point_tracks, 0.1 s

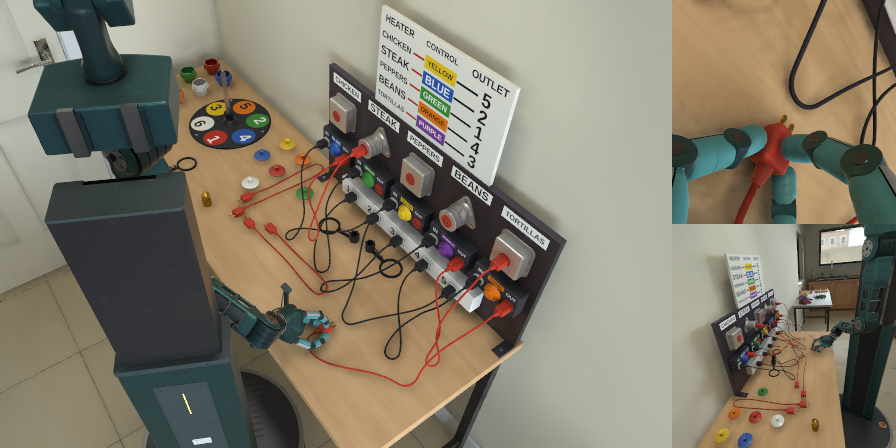R -34 272 1497, 76 19 63, 58 24 -77, 17, tips 0 -23 151, 6 4 151, -18 11 151. Base. Camera 1308, 1 -68 -73
0: (285.4, 322.4, 1.422)
1: (318.2, 323.1, 1.512)
2: (326.2, 328.5, 1.483)
3: (0.000, -0.023, 0.151)
4: (0.006, 0.004, 0.151)
5: (-0.018, 0.011, 0.151)
base: (0.000, 0.000, 0.000)

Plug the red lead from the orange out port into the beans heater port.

0: (285.1, 320.1, 1.416)
1: (319.6, 322.3, 1.500)
2: (324.0, 325.3, 1.484)
3: (0.000, -0.012, 0.146)
4: (-0.006, -0.003, 0.143)
5: (-0.005, 0.003, 0.144)
base: (0.000, 0.000, 0.001)
